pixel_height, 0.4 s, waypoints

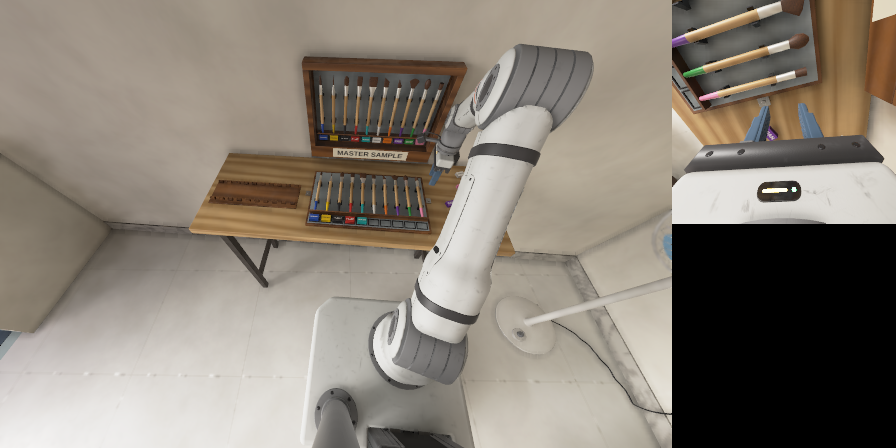R 353 585 596, -1 100 -1, 25 1 97, 41. Base. Camera 655, 0 83 56, 100 0 0

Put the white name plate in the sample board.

R452167065500571499500 B500500500
